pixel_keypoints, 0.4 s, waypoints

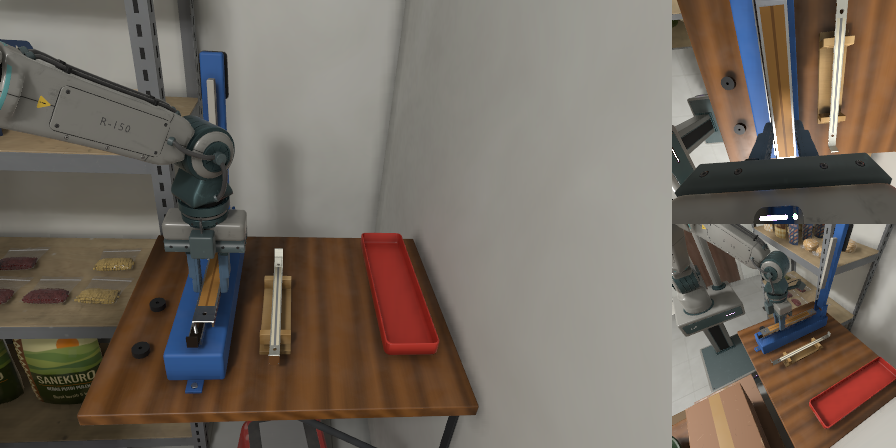R -193 91 714, -7 85 52, 99 2 10, 29. Base. Camera 575, 7 -85 -53

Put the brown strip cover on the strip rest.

R474493524459589524484589522 B500500500
